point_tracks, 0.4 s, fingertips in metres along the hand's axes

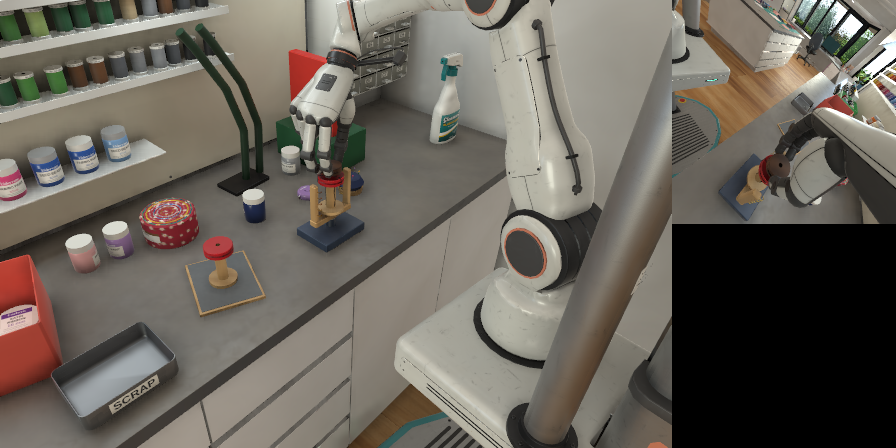R -12 -133 1055, 0 82 58, -52 49 -70, 38, tips 21 36 177, 34 96 178, 8 96 178, -15 61 79, -31 60 72. Base. Camera 687, 0 -82 -58
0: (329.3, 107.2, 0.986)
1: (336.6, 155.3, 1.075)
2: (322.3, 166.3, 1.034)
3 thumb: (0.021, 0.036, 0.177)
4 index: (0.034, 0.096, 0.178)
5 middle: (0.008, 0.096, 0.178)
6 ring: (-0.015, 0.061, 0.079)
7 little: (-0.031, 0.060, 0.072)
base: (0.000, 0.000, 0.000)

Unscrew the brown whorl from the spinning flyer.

0: (329.3, 107.4, 0.984)
1: (337.8, 154.9, 1.076)
2: (321.8, 166.7, 1.033)
3 thumb: (0.021, 0.033, 0.177)
4 index: (0.034, 0.098, 0.178)
5 middle: (0.009, 0.098, 0.178)
6 ring: (-0.015, 0.062, 0.079)
